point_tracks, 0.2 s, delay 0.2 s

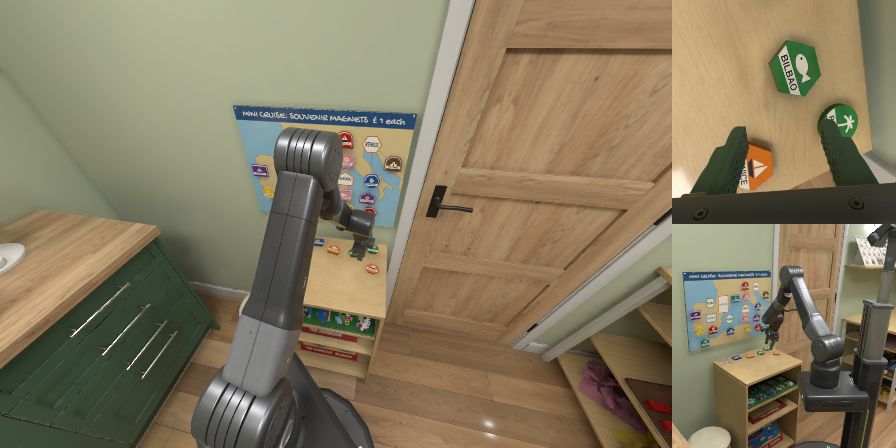R 107 112 917, 9 52 85, 34 -82 46, 57. Base. Head -40 40. Camera 742, 0 -77 -64
0: (361.4, 236.7, 0.815)
1: (358.5, 258.7, 0.900)
2: (363.8, 242.3, 0.935)
base: (0.000, 0.000, 0.000)
head: (-0.699, 0.694)

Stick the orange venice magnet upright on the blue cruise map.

0: (373.5, 240.1, 0.823)
1: (367.8, 267.4, 0.881)
2: (373.5, 253.2, 0.931)
